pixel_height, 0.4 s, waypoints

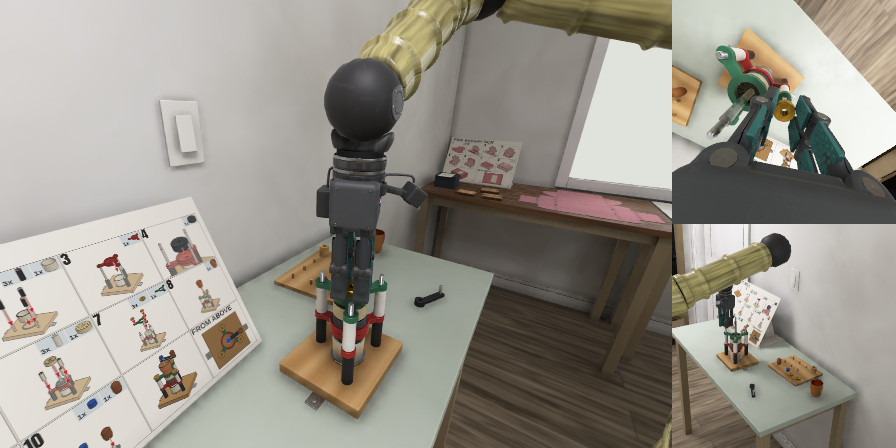R 29 222 368, -1 100 0, -20 0 -98, 25. Base. Camera 423, 1 35 94, 100 -3 0

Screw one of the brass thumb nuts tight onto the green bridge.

R351283196500500499490 B500500500
